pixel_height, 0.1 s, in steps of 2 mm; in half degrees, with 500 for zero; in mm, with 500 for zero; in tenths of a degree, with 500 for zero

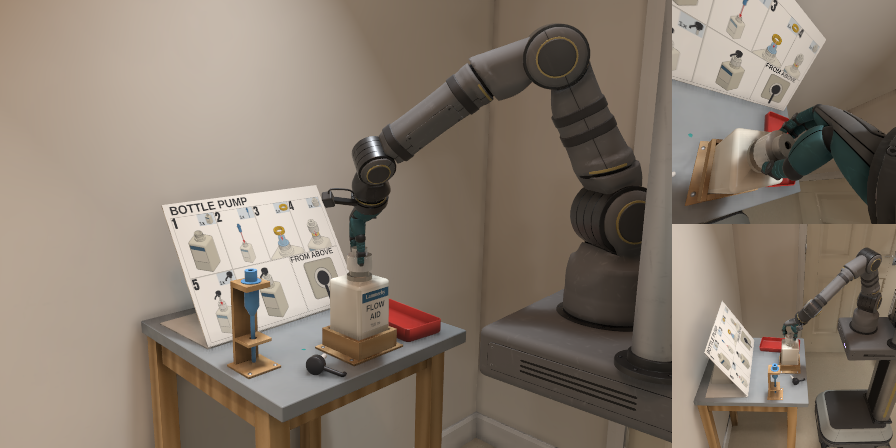R 42 280 1086, 1 100 0, -8 0 100, 39, tips 13 12 105, 18 64 105, 3 63 106. Base. Camera 1263, 0 20 98, 100 0 0

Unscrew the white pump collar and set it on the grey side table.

R359255492499432501485t501528493i498481496m501490497 B500500500
